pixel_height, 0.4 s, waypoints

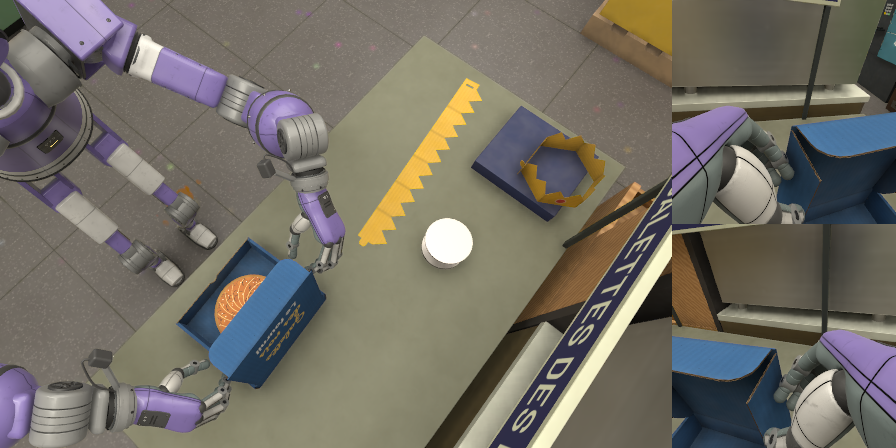R -208 798 11, 34 78 52, 83 1 -56, 26, tips 15 26 124, 21 67 125, 4 67 125, -13 68 122. L -64 797 205, -41 78 -48, -77 -1 64, 26, tips 15 -26 124, 21 -66 125, 4 -67 125, -12 -68 121. Base. Camera 1018, 0 95 32, 100 0 0

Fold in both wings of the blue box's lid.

R208388222480476509501t500499500i500502500m500500500r500499500 L315252223515523483501t500500500i501499501m500500500r500501500
